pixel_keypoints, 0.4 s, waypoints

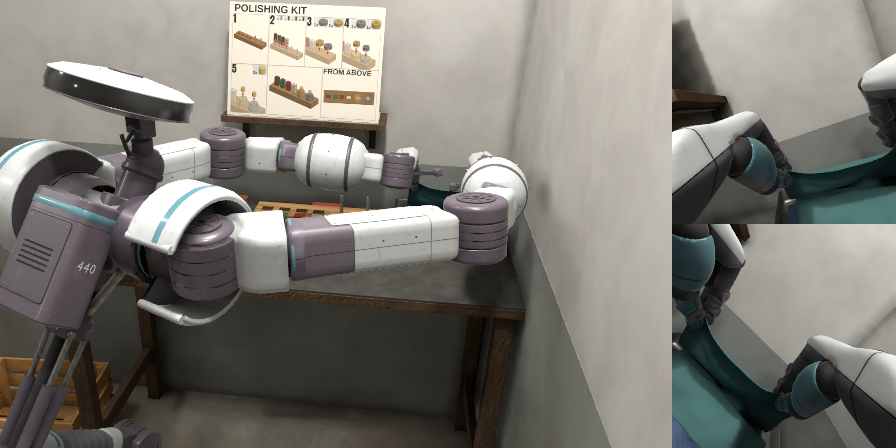R 411 -105 1793, 21 51 83, 1 -85 52, 0, tips 20 49 154, 32 62 155, 6 61 155. L 225 -121 1816, 24 51 83, 3 85 -53, 0, tips 19 -48 154, 26 -64 155, 6 -62 153. Base. Camera 1582, 3 -90 -43

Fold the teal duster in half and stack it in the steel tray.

R642409497643451497642442497t504524492i497484494m500493496 L570401497577444496576432498t505475490i502518492m500505497 B499500500
